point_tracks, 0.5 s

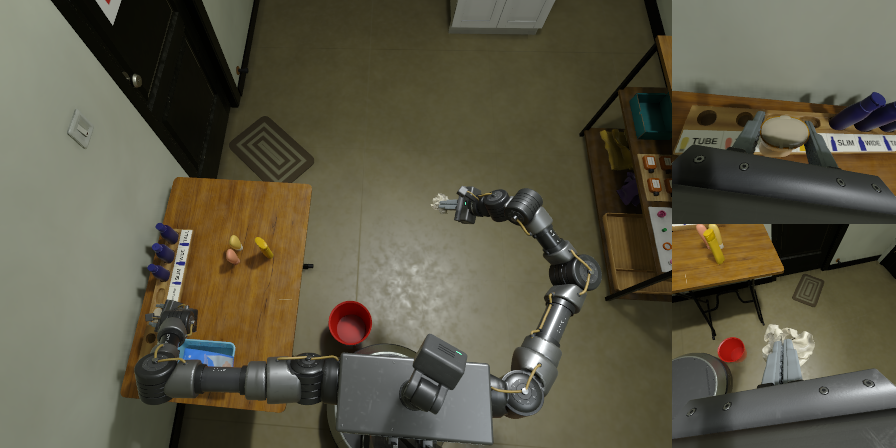R 357 -63 1434, -58 -5 81, 23 -97 11, 2. L -634 322 1526, -74 6 67, 24 -91 35, 52. Base. Camera 2344, -5 -37 -93
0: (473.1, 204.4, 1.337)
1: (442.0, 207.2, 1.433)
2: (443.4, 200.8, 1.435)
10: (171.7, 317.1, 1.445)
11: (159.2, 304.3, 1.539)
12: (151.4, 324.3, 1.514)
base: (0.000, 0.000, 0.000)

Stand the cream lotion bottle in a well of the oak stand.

0: (473.1, 204.3, 1.337)
1: (442.1, 206.9, 1.433)
2: (443.3, 201.0, 1.436)
10: (154.6, 312.9, 1.463)
11: (143.1, 301.2, 1.556)
12: (135.6, 319.6, 1.533)
